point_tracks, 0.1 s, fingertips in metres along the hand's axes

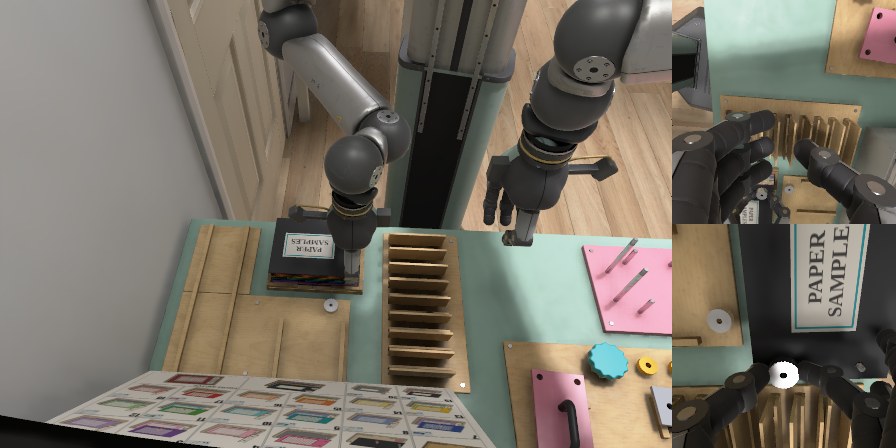R 26 58 838, 1 58 81, 2 -81 58, 19, tips 0 -20 144, 23 78 145, 0 17 146, -23 78 145. L 240 3 686, 2 58 81, -6 81 -58, 15, tips 0 17 145, 23 -16 147, 0 -15 147, -23 -16 147. Base. Camera 783, -2 -58 -82
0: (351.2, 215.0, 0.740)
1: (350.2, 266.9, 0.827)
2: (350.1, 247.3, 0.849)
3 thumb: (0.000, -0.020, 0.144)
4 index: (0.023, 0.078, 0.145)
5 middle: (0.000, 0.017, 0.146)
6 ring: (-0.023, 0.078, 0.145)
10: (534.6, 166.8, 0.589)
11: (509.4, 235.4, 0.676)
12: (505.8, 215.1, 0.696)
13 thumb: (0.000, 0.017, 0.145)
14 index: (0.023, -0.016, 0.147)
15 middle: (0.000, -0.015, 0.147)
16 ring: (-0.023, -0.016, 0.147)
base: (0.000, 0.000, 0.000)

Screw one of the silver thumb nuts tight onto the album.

0: (351.2, 214.7, 0.740)
1: (350.2, 262.8, 0.831)
2: (350.1, 250.7, 0.845)
3 thumb: (0.000, -0.015, 0.143)
4 index: (0.023, 0.077, 0.145)
5 middle: (0.000, 0.010, 0.144)
10: (534.5, 167.1, 0.588)
11: (509.3, 235.6, 0.676)
12: (505.8, 215.3, 0.696)
15 middle: (0.000, -0.016, 0.146)
